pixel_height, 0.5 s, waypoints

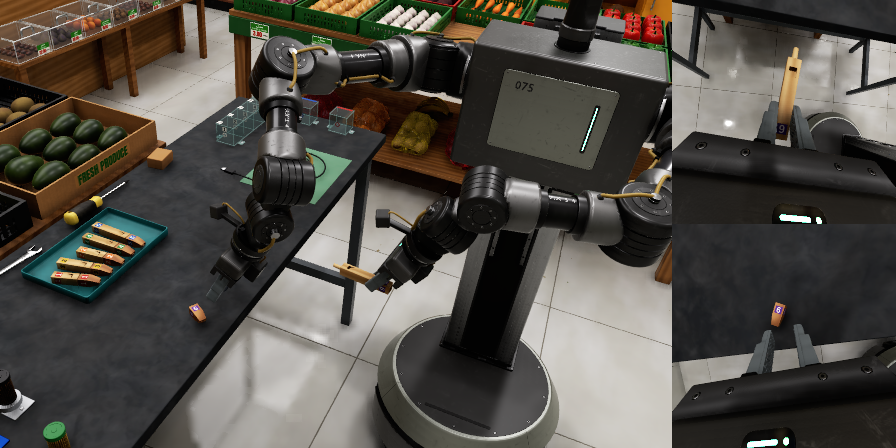R -163 768 824, -45 89 6, 35 12 93, 28. L 127 728 827, -47 84 27, 49 0 87, 17. Camera 843, 4 59 81, 100 -7 0

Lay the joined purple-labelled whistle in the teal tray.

R201294065499562498500 L375280115500500500483
